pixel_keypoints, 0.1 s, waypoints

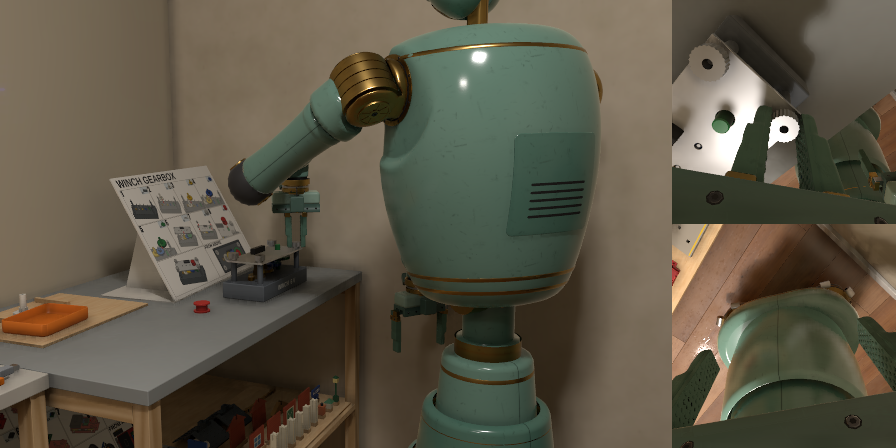R 191 273 1630, 0 99 15, 88 -7 47, 110. L -95 43 1691, 1 99 15, 99 -3 15, 21. Base. Camera 1202, 0 -99 -15

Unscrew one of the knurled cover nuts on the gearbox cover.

R582599500 L459451500462524504457526497 B500500499
